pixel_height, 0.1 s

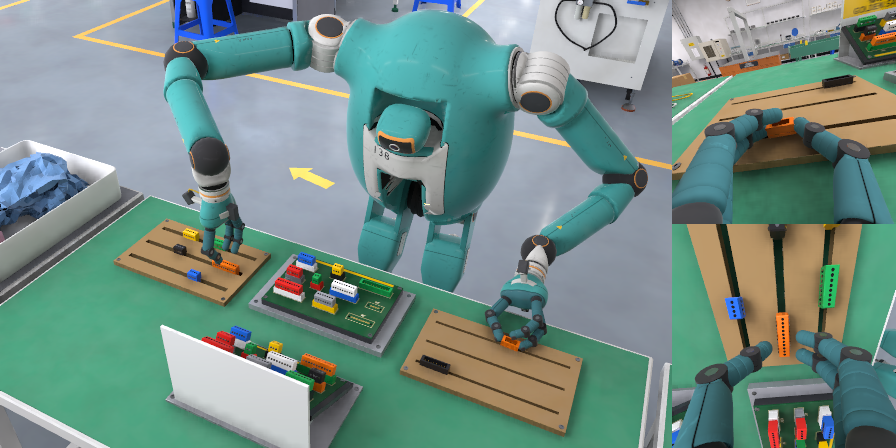R -223 820 1035, 2 100 4, 45 -5 89, 26, tips 0 -22 145, 12 21 146, -12 21 147. L 338 850 827, -43 17 -89, -86 24 46, 18, tips 0 18 144, 12 -10 143, -12 -24 147. Base. Camera 880, 1 58 81, 100 -2 0

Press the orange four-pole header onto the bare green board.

R223251060t500500500i500500500m500500500 L509336030500500500499t500501500i500500500m500499500
